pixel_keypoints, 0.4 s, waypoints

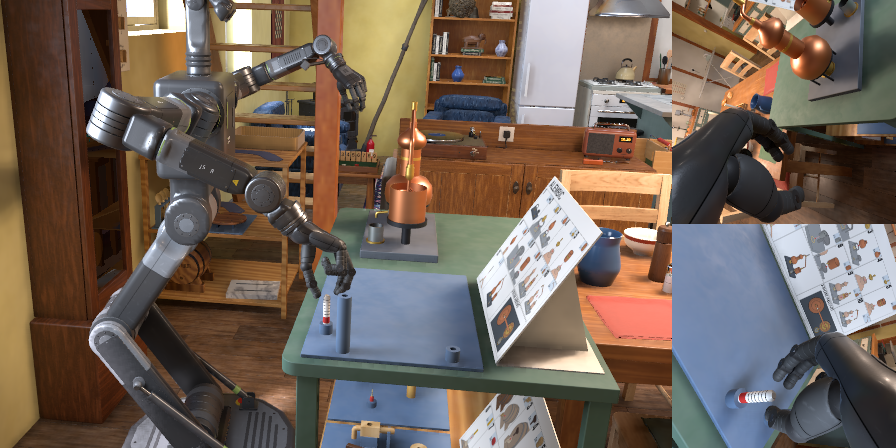R -16 126 1321, 9 100 0, 96 -9 27, 26, tips 15 26 124, 24 68 125, 6 67 125, -10 41 66, -21 39 59. L 59 -382 2270, 25 87 43, -55 -23 80, 36, tips 15 -21 124, 24 -72 126, 7 -72 126, -10 -40 66, -21 -39 60. Base. Camera 609, 3 -95 -30

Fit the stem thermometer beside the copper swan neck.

R485518505477614504503609506t500500500i500500500m500500500r500500500l500500500 L508273500512324500522327500t500500500i500501500m500500500r500500499l500500500 B500500500
